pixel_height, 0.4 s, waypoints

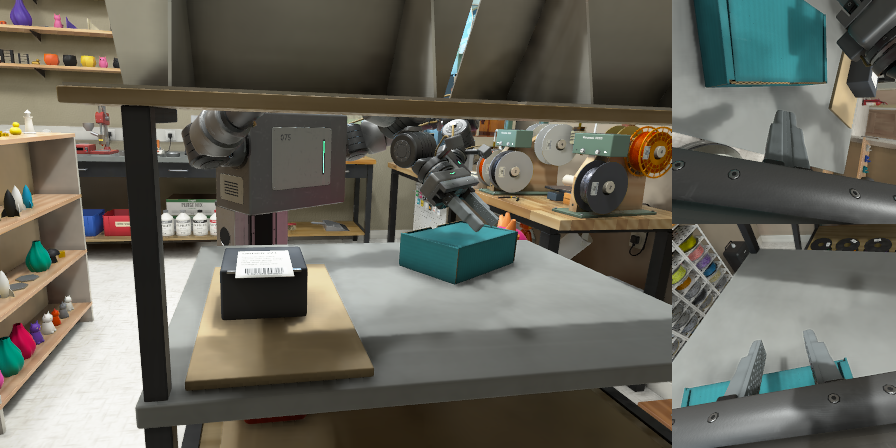R 280 175 798, 57 58 -59, -75 6 -66, 42. L 253 169 1023, -32 64 -70, -72 -64 -26, 0. Base. Camera 289, 1 23 97, 100 -3 0

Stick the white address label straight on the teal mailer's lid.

R401222119530494471485 L444196122499517489500 B500500500
